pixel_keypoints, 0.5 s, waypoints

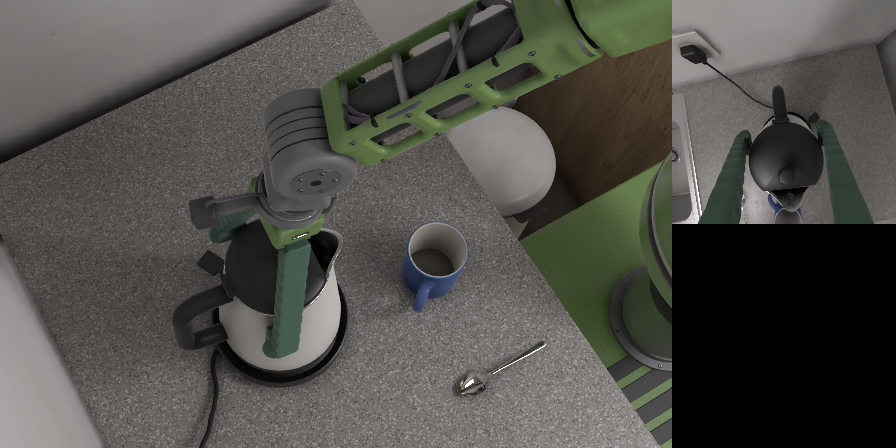R -95 72 1154, -22 44 87, -44 -84 32, 131. Camera 1299, 4 -36 -93

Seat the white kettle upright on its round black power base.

R435523495442665499396515494
